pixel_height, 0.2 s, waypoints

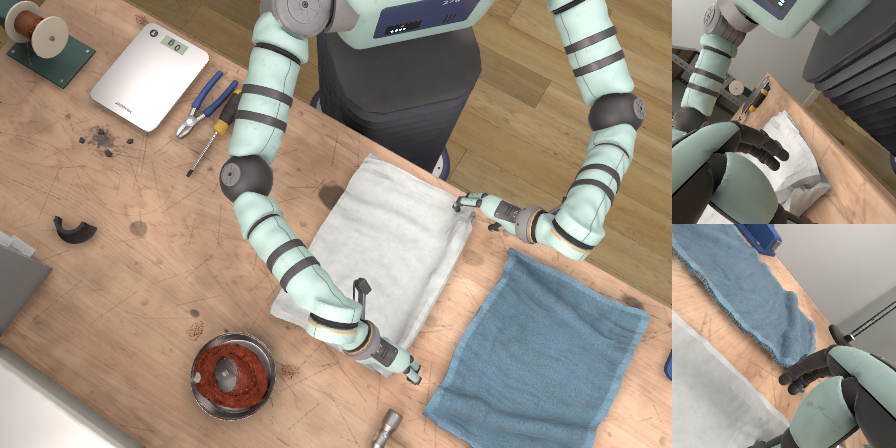R 101 1003 46, 10 99 -10, 84 -13 -53, 62, tips 13 2 105, 18 77 106, 3 77 106. L 266 1002 316, -24 97 8, 82 25 -51, 62, tips 12 -1 105, 18 -76 105, 3 -77 105. Camera 1040, 0 96 29, 100 0 0

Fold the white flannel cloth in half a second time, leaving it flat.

R402363078499500500500t500500500i500500500m500500500 L487212078500500500501t500500499i500500500m500500501
